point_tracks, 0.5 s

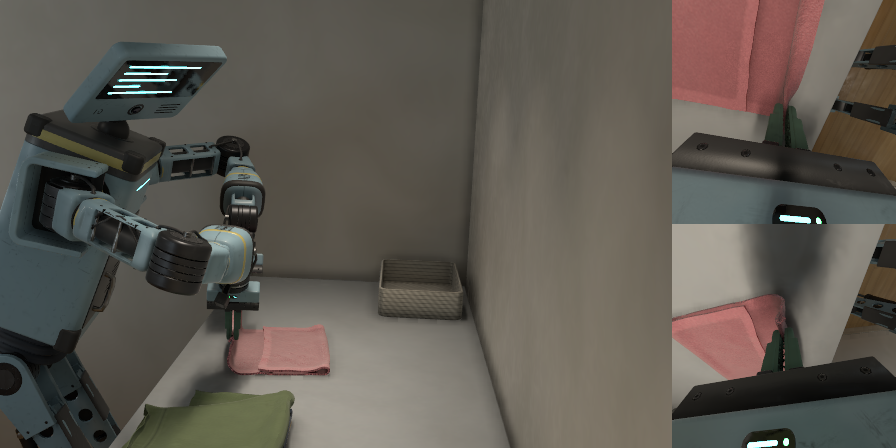R -228 241 1793, -7 90 43, -100 -4 -8, 4. L -243 194 2029, -5 100 -8, -100 -5 -7, 5. Base. Camera 682, 3 -98 -20
0: (232.7, 284.8, 1.742)
1: (237.3, 332.3, 1.794)
2: (226.3, 331.9, 1.792)
10: (240.2, 252.5, 2.039)
11: (232.5, 300.3, 2.028)
12: (242.7, 300.7, 2.030)
base: (0.000, 0.000, 0.000)

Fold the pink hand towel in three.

0: (263.0, 280.5, 1.746)
1: (259.9, 328.0, 1.797)
2: (251.0, 326.8, 1.795)
10: (266.7, 248.8, 2.041)
11: (254.0, 295.4, 2.029)
12: (264.7, 297.0, 2.031)
